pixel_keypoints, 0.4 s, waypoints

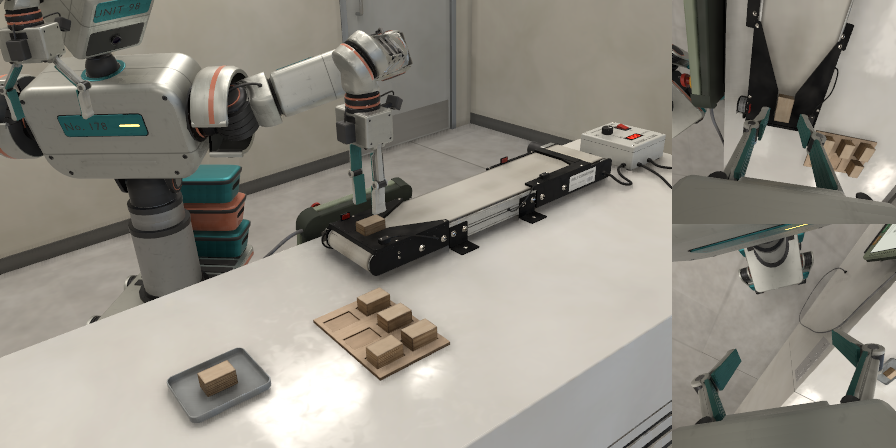R -561 -210 1271, 8 89 45, 98 2 -21, 144. L 62 -48 1219, 8 89 45, 55 33 -77, 50. Camera 1485, -8 -89 -44

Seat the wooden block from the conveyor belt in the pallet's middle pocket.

R201251500182343500256340499 L530405517
